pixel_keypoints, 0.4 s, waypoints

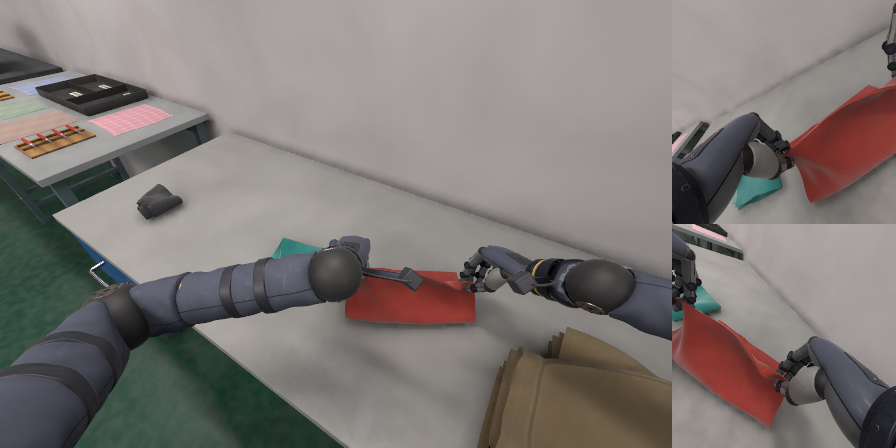R 272 122 595, -28 62 73, -14 -78 60, 1, tips 17 39 124, 22 56 126, 4 55 126, -12 49 122, -28 50 109. L 48 104 599, 8 61 79, -17 79 -59, 0, tips 15 -37 125, 21 -52 126, 4 -53 126, -13 -47 122, -28 -49 109. Base. Head 0 42. Camera 1388, 0 -74 -67

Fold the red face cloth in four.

R658522582626581560623573555t499514495i499491497m501495497r500500500l500501500 L520507594520566569522558563t502481493i499513495m500506497r500500500 B500500501
